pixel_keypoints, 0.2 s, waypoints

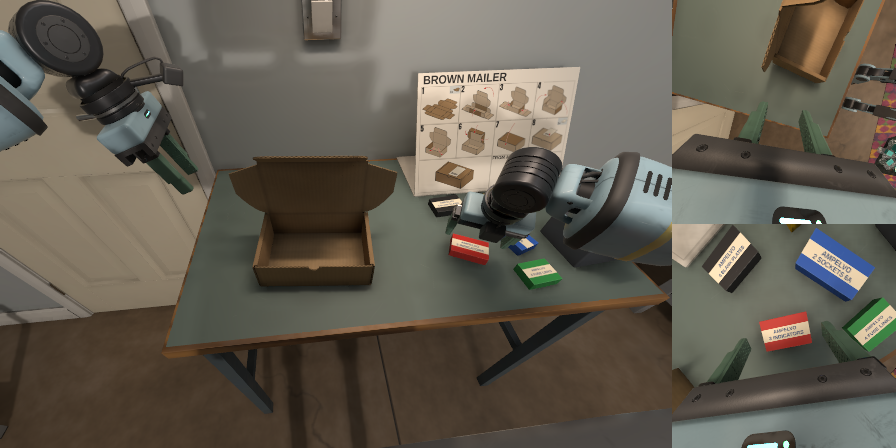R 297 24 582, 12 41 90, 93 26 -25, 100. L -254 -81 468, 31 61 73, 20 71 -68, 45. Base. Head -6 47. Camera 504, 0 -68 -73

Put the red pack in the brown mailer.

R656492548607515538663538540 L289332499 B500500500
